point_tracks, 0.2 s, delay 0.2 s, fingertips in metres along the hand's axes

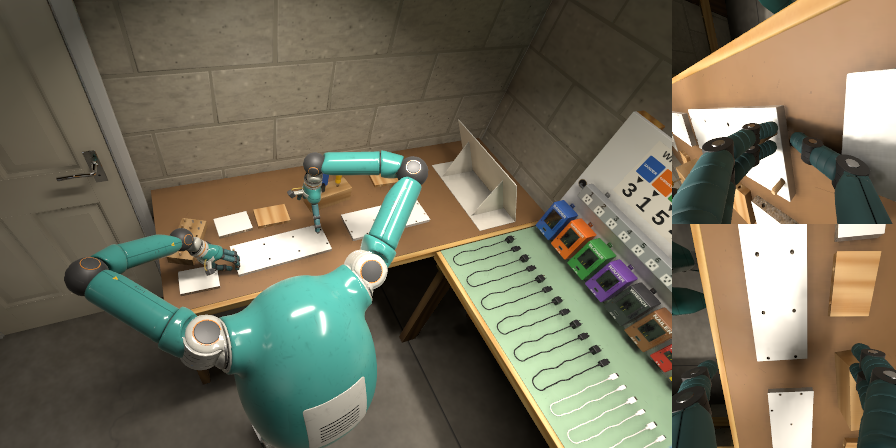R -95 -40 1401, -12 62 77, -38 -75 54, 126, tips 0 -81 142, 12 79 144, -12 80 144. L -368 150 1393, 47 43 77, -86 42 29, 14, tips 0 16 146, 12 -15 147, -12 -15 146. Base. Camera 1234, 12 -63 -77
0: (311.0, 188.5, 1.308)
1: (315.8, 227.2, 1.361)
2: (301.5, 197.1, 1.440)
3 thumb: (0.000, -0.081, 0.142)
4 index: (0.012, 0.079, 0.144)
5 middle: (-0.012, 0.080, 0.144)
10: (206.9, 252.6, 1.300)
11: (227.5, 267.0, 1.398)
12: (235.0, 263.4, 1.388)
13 thumb: (0.000, 0.016, 0.146)
14 index: (0.012, -0.015, 0.147)
15 middle: (-0.012, -0.015, 0.146)
base: (0.000, 0.000, 0.000)

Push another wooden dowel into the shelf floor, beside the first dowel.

0: (310.9, 188.6, 1.308)
1: (315.7, 227.2, 1.361)
2: (301.5, 197.2, 1.440)
3 thumb: (0.000, -0.082, 0.142)
5 middle: (-0.012, 0.080, 0.143)
10: (204.3, 252.6, 1.298)
11: (225.1, 267.1, 1.396)
12: (232.7, 263.4, 1.386)
13 thumb: (0.000, 0.015, 0.145)
